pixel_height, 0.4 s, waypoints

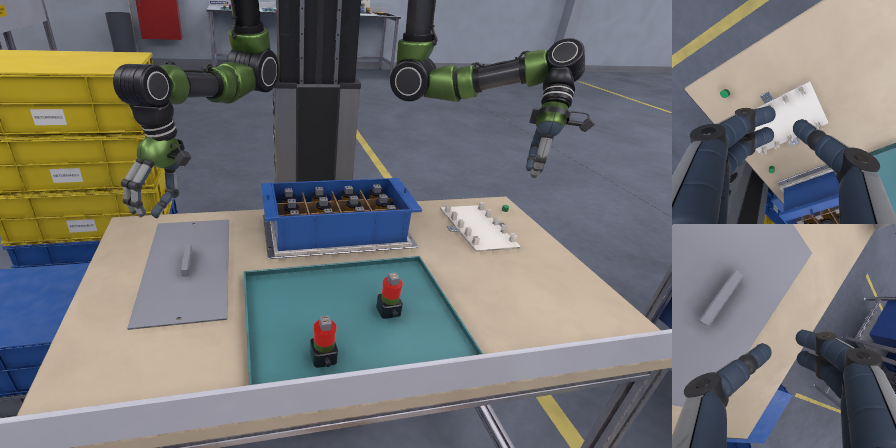R -353 428 735, -21 86 -47, -49 -51 -71, 24, tips 0 -21 146, 12 20 147, -12 20 147. L 484 373 908, 0 100 0, -37 0 -93, 17, tips 0 18 145, 12 -17 147, -12 -17 146. Base. Camera 561, 3 52 86, 100 -5 0

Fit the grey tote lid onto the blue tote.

R156217114519439523501t500500500i500500500m500500500 L537165190500497499501t500499500i500500500m500500500 B500500500
